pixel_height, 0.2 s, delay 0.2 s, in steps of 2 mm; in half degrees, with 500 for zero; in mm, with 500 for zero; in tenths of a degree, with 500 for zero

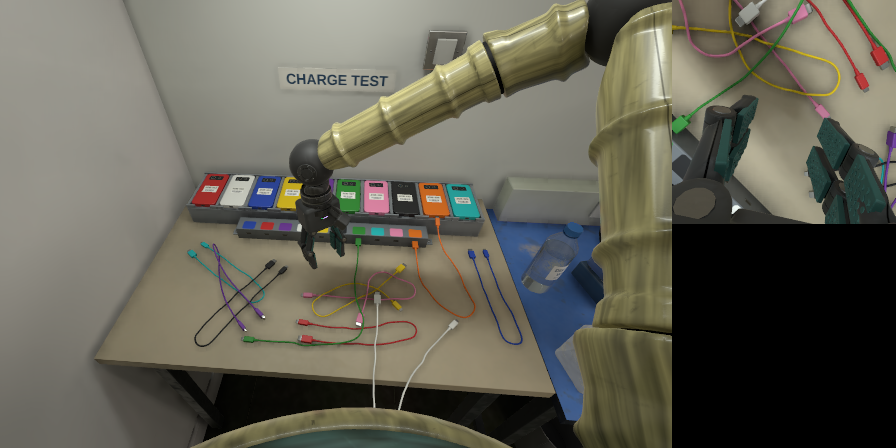R -29 579 494, 7 99 -10, -87 1 -50, 60. Base. Camera 1495, 0 70 71, 100 0 0

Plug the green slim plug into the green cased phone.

R292279451499447501500 B500500500
